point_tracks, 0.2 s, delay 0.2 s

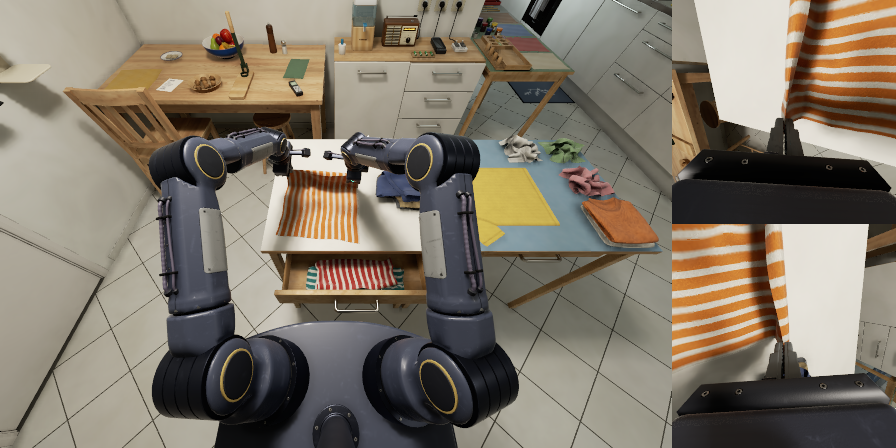R 67 -181 900, 5 12 99, 10 -99 11, 1. L -174 -207 918, 4 12 99, -9 99 -12, 2. Base. Head 0 56. Camera 1571, 0 -56 -83
0: (354.2, 161.7, 0.781)
1: (353.0, 176.4, 0.899)
2: (353.5, 170.8, 0.901)
10: (280.1, 155.1, 0.799)
11: (288.2, 170.7, 0.917)
12: (288.9, 165.0, 0.919)
base: (0.000, 0.000, 0.000)
head: (-0.001, 0.979)

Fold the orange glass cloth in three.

0: (353.8, 172.6, 0.773)
1: (352.8, 185.2, 0.891)
2: (353.3, 179.8, 0.893)
10: (279.2, 165.6, 0.791)
11: (287.7, 178.9, 0.910)
12: (288.2, 173.7, 0.912)
